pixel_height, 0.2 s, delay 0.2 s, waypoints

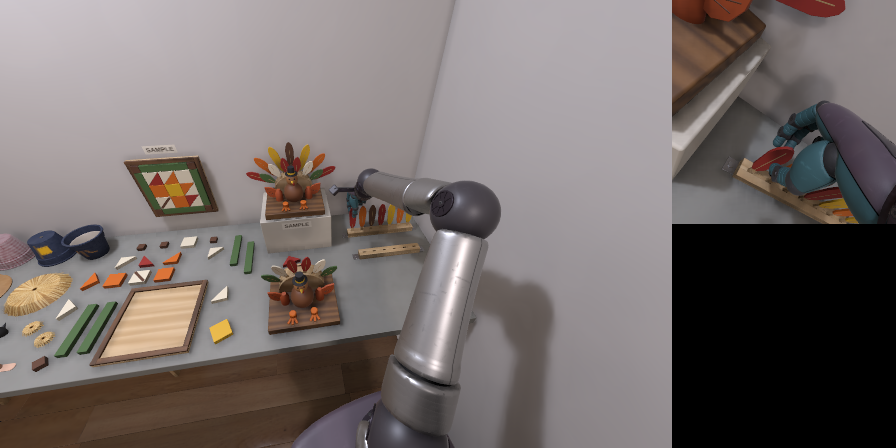R 64 565 745, -1 100 7, -16 -7 98, 19, tips 15 30 124, 24 64 125, 6 64 125, -10 41 66, -21 39 59. Base. Head -20 40. Camera 681, 0 64 77, 100 0 0

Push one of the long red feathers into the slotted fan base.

R352211113500500500498t500502500i500498500m500498500r500500500l500500500 B500500500 E501500
